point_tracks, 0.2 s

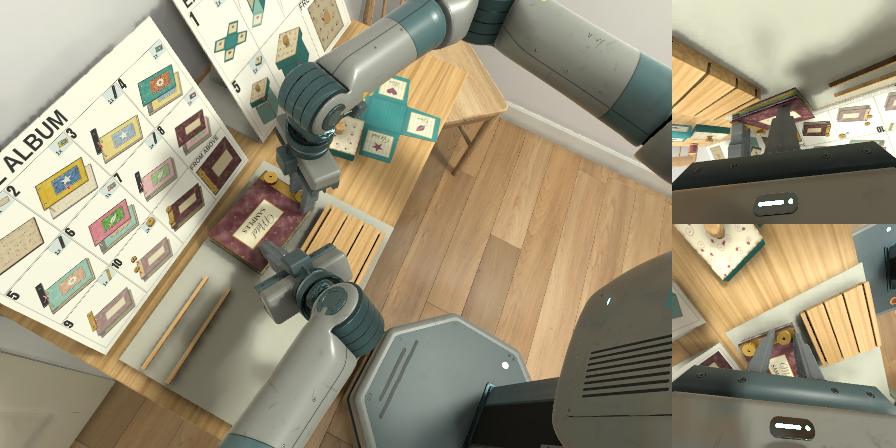R -62 -50 771, -13 42 90, 47 82 -32, 35. L -114 45 720, -49 -27 83, -82 47 -34, 0. Base. Camera 732, 13 -42 -90
0: (305.1, 158.7, 0.664)
1: (294.1, 183.4, 0.780)
2: (307.5, 207.6, 0.763)
10: (297.8, 275.8, 0.621)
11: (262.8, 252.5, 0.717)
12: (273.1, 246.7, 0.724)
base: (0.000, 0.000, 0.000)

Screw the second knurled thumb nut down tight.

0: (305.1, 158.5, 0.664)
1: (293.8, 183.3, 0.780)
2: (307.8, 207.2, 0.763)
10: (297.7, 275.7, 0.622)
11: (262.7, 252.6, 0.718)
12: (273.2, 246.8, 0.725)
